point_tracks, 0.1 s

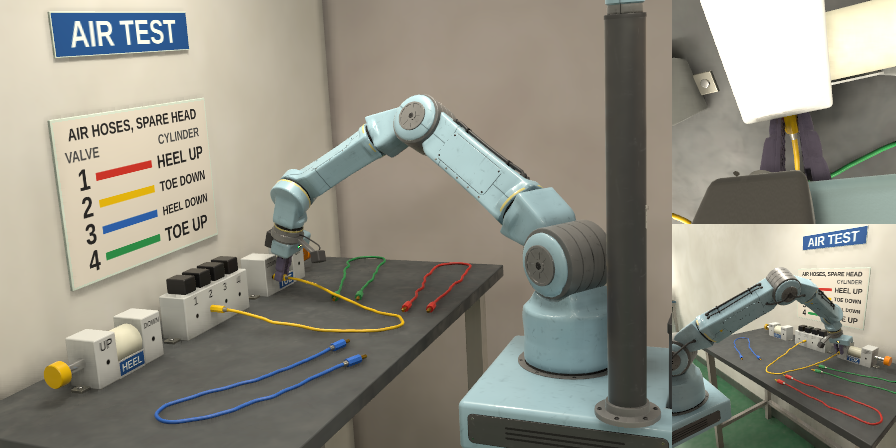R -121 110 1912, -18 90 39, 44 -28 85, 13. Base. Camera 1346, -7 -98 -20
0: (288.1, 223.8, 1.865)
1: (275.6, 276.2, 1.898)
2: (283.2, 271.2, 1.926)
base: (0.000, 0.000, 0.000)

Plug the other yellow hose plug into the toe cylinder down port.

0: (284.4, 223.9, 1.869)
1: (273.0, 274.9, 1.908)
2: (277.6, 271.9, 1.925)
